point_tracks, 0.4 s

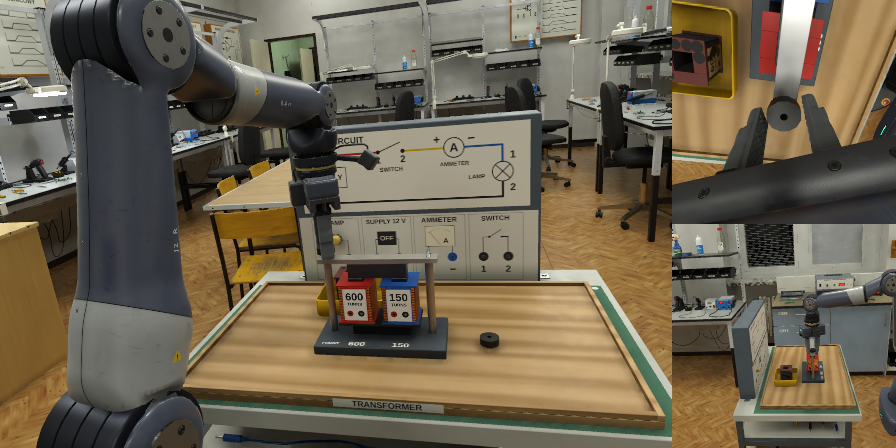R -18 38 814, 10 96 27, 18 25 -95, 36. Camera 1294, -10 -96 -27
0: (315.7, 173.5, 0.781)
1: (321.4, 241.3, 0.840)
2: (326.9, 251.4, 0.788)

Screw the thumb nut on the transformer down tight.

0: (316.1, 173.5, 0.781)
1: (324.5, 241.8, 0.836)
2: (324.2, 250.8, 0.792)
